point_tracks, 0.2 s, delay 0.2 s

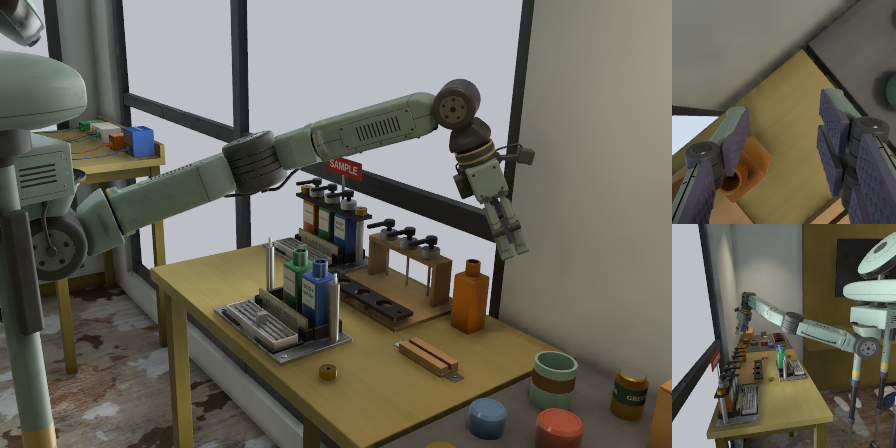R 289 27 1090, 40 88 26, -7 31 -95, 46. Camera 545, 2 -95 -32
0: (483.1, 174.6, 1.059)
1: (504.3, 232.6, 1.122)
2: (511.6, 245.9, 1.059)

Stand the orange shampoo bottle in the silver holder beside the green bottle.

0: (476.0, 176.0, 1.055)
1: (485.0, 230.1, 1.136)
2: (507.7, 242.6, 1.077)
